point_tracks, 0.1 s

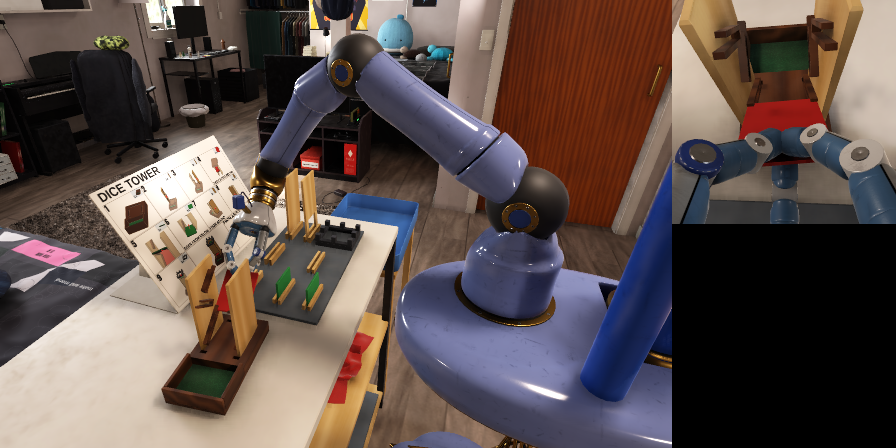R -188 98 793, -18 91 -37, -73 13 67, 1, tips 0 -7 145, 6 1 144, -9 6 146. Base. Camera 594, 0 -87 -49
0: (256.2, 217.8, 0.837)
1: (243.6, 272.1, 0.786)
2: (237.7, 272.5, 0.800)
3: (0.000, -0.007, 0.145)
4: (0.006, 0.001, 0.144)
5: (-0.009, 0.006, 0.146)
base: (0.000, 0.000, 0.000)

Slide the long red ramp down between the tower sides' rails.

0: (255.4, 219.6, 0.835)
1: (244.0, 274.1, 0.781)
2: (235.7, 274.7, 0.800)
3: (0.000, 0.007, 0.136)
4: (-0.013, -0.007, 0.131)
5: (0.013, -0.008, 0.130)
